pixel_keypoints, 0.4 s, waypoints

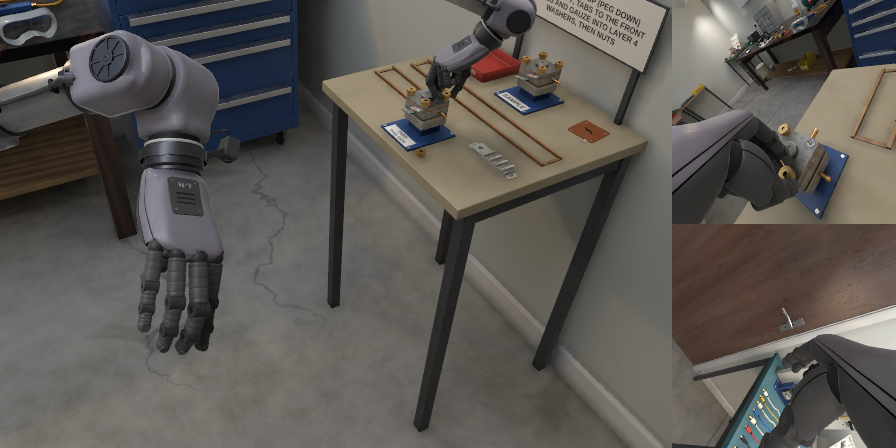R -172 84 661, -38 87 31, 56 49 -67, 96, tips 15 -12 123, 26 105 124, 5 106 125, -16 106 122, -40 102 103. L 239 -285 1376, -3 75 66, 100 2 2, 13, tips 15 -33 124, 22 -60 125, 5 -61 125, -12 -43 56, -28 -40 50. Base. Camera 797, 3 -75 -66

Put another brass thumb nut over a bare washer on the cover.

R371468499t500500500 L617223499616298504601304494t500501499i500498500m500498500r500502501l500501500 B500500500
